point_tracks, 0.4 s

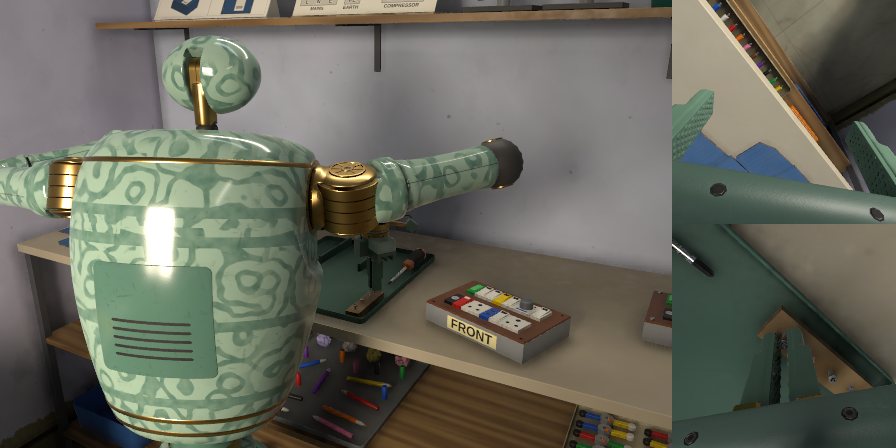R 88 136 1357, 2 95 32, 42 28 -86, 8. L -498 25 1452, 2 95 31, -98 8 -18, 110. Base. Camera 595, -2 -95 -31
0: (373.9, 232.8, 1.319)
1: (371.0, 280.4, 1.369)
2: (376.8, 284.9, 1.344)
10: (124.2, 185.3, 1.416)
11: (102.4, 235.3, 1.441)
12: (158.1, 231.0, 1.464)
base: (0.000, 0.000, 0.000)

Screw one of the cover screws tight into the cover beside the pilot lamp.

0: (382.9, 212.8, 1.302)
1: (379.6, 262.4, 1.348)
2: (385.4, 265.1, 1.332)
10: (124.0, 185.2, 1.415)
11: (102.3, 235.3, 1.440)
12: (158.0, 231.0, 1.464)
